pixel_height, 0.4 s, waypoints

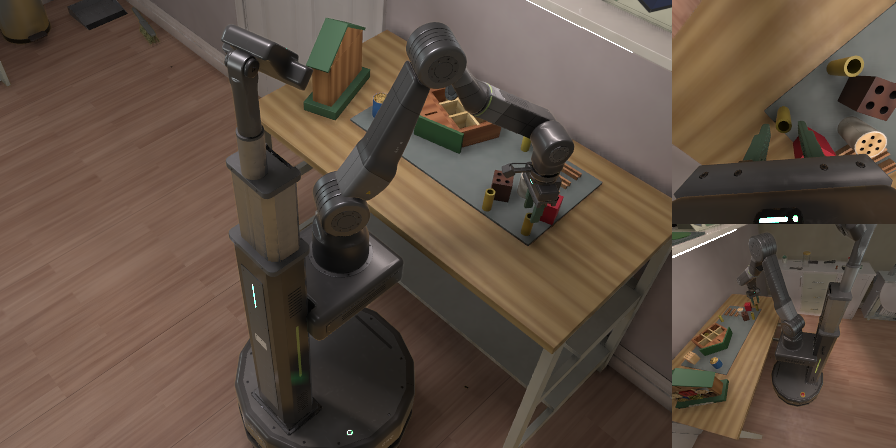R 484 1297 1184, 0 100 1, -14 -1 99, 39. Base. Camera 1387, 0 75 66, 100 0 0

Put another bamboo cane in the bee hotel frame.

R530214076500500500500 B500500500
